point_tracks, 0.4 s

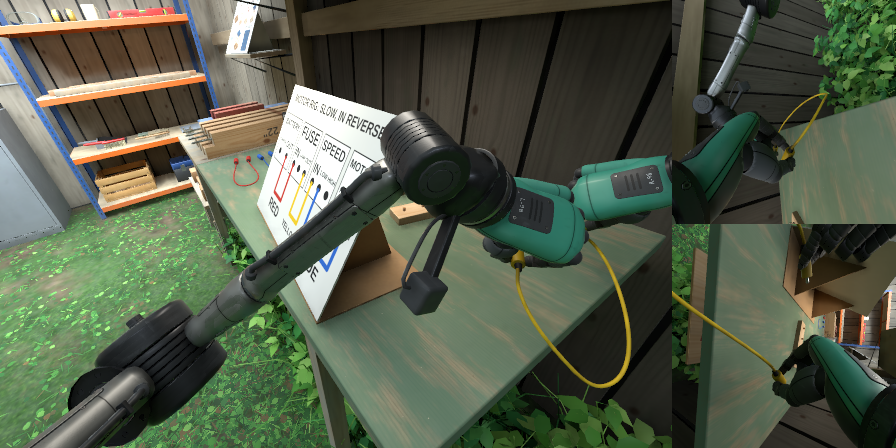R 371 1 456, 29 31 90, -95 2 30, 4, tips 16 33 125, 16 59 126, 6 44 65, -10 41 58, -22 40 53. L 222 41 360, 33 32 89, -90 -16 40, 4, tips 16 -33 124, 16 -59 126, 7 -44 65, -10 -43 58, -22 -41 52. Base. Head 17 15. Camera 359, -9 -84 -54
0: (622.8, 191.7, 0.348)
1: (587.0, 223.6, 0.453)
2: (568.3, 223.9, 0.460)
3: (0.016, 0.033, 0.125)
4: (0.016, 0.059, 0.126)
5: (0.006, 0.044, 0.065)
6: (-0.010, 0.041, 0.058)
7: (-0.022, 0.040, 0.053)
10: (548.4, 225.1, 0.254)
11: (507.5, 254.7, 0.365)
12: (529.8, 258.6, 0.355)
13: (0.016, -0.033, 0.124)
14: (0.016, -0.059, 0.126)
15: (0.007, -0.044, 0.065)
16: (-0.010, -0.043, 0.058)
17: (-0.022, -0.041, 0.052)
base: (0.000, 0.000, 0.000)
head: (0.300, 0.270)

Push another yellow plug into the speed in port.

0: (627.5, 191.3, 0.271)
1: (590.8, 228.7, 0.373)
2: (571.5, 230.6, 0.380)
3: (0.017, 0.047, 0.120)
4: (0.018, 0.045, 0.121)
5: (0.006, 0.045, 0.063)
6: (-0.010, 0.042, 0.056)
7: (-0.021, 0.041, 0.052)
10: (473.3, 190.5, 0.223)
11: (444.9, 236.7, 0.335)
12: (464.1, 238.5, 0.329)
13: (0.017, -0.048, 0.119)
14: (0.018, -0.044, 0.121)
15: (0.007, -0.045, 0.063)
16: (-0.010, -0.043, 0.056)
17: (-0.021, -0.041, 0.052)
